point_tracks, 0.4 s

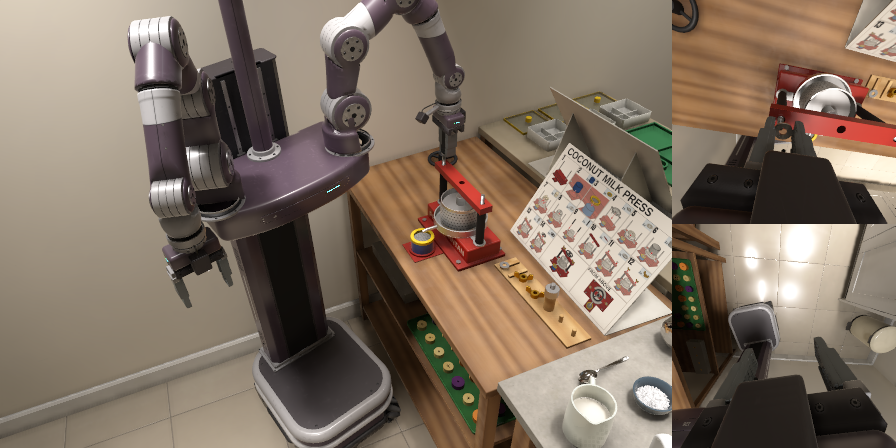R -255 128 1056, 11 78 62, -82 42 -38, 78. L 316 -212 1518, 12 77 63, 32 57 -76, 25. Base. Camera 1831, -11 -77 -63
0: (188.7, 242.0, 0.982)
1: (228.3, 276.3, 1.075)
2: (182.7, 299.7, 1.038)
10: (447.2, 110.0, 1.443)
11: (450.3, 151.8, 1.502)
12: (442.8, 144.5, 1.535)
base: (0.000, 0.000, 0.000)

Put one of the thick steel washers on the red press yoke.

0: (188.9, 241.9, 0.982)
1: (228.4, 276.2, 1.075)
2: (182.9, 299.6, 1.038)
10: (444.3, 113.0, 1.452)
11: (445.9, 152.4, 1.520)
12: (442.6, 149.1, 1.535)
